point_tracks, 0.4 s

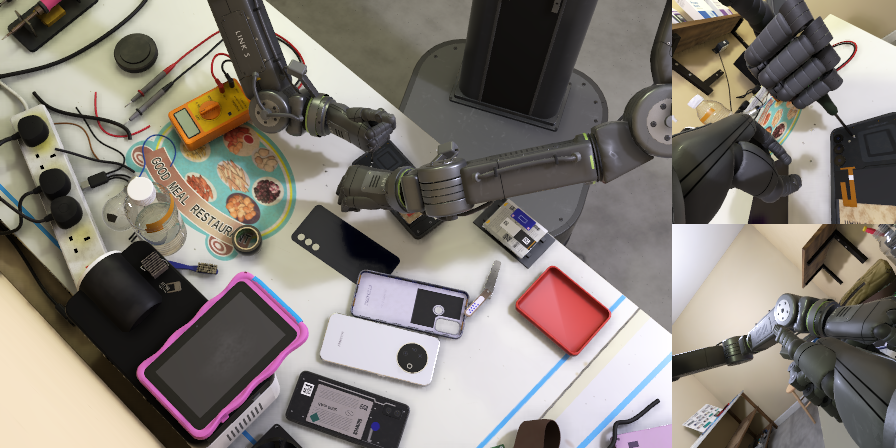R 103 -167 1423, 94 -35 2, 31 81 -50, 0, tips 59 78 67, 20 36 49, 5 35 43, -11 34 39, -24 31 41. L 33 -41 1474, -17 32 93, 93 37 4, 7, tips 13 -25 104, 13 -53 106, 5 -37 62, -8 -34 55, -18 -33 50. Base. Camera 1380, -3 -39 -92
0: (328.3, 137.4, 1.421)
1: (403.0, 103.9, 1.428)
2: (407.7, 114.1, 1.418)
3: (0.059, 0.078, 0.067)
4: (0.020, 0.036, 0.049)
5: (0.005, 0.035, 0.043)
6: (-0.011, 0.034, 0.039)
7: (-0.024, 0.031, 0.041)
10: (372.8, 166.5, 1.362)
11: (364.7, 199.1, 1.474)
12: (348.3, 192.5, 1.473)
13: (0.013, -0.025, 0.104)
14: (0.013, -0.053, 0.106)
15: (0.005, -0.037, 0.062)
16: (-0.008, -0.034, 0.055)
17: (-0.018, -0.033, 0.050)
base: (0.000, 0.000, 0.000)

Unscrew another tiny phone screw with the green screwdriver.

0: (328.9, 136.9, 1.418)
1: (402.9, 101.5, 1.425)
2: (407.9, 111.7, 1.415)
3: (0.054, 0.081, 0.067)
4: (0.020, 0.038, 0.046)
5: (0.004, 0.038, 0.044)
6: (-0.011, 0.036, 0.038)
7: (-0.024, 0.032, 0.039)
10: (372.5, 166.8, 1.362)
11: (364.4, 199.4, 1.474)
12: (348.1, 192.8, 1.473)
13: (0.013, -0.026, 0.104)
14: (0.013, -0.052, 0.105)
